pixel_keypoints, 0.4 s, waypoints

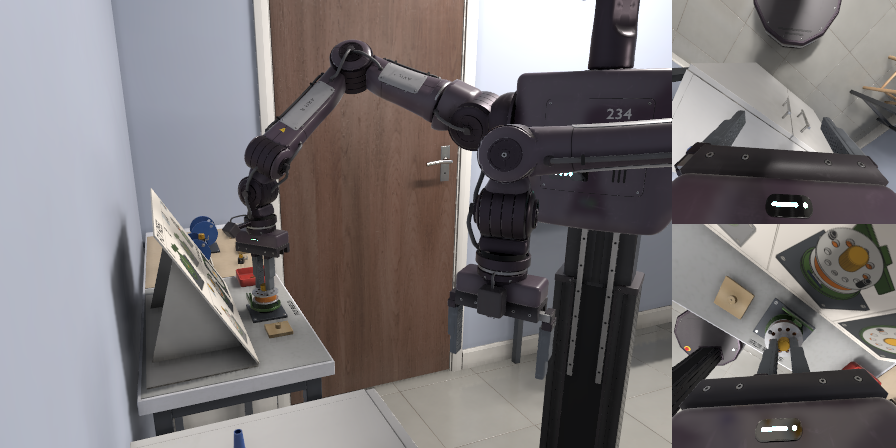R -156 130 1113, 3 96 27, -87 -11 48, 16. L 225 184 709, 3 96 27, 81 14 -57, 110. Base. Camera 486, -2 -96 -27

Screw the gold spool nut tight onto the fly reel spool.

R425509499429590498428585500 L663575500 B500500500
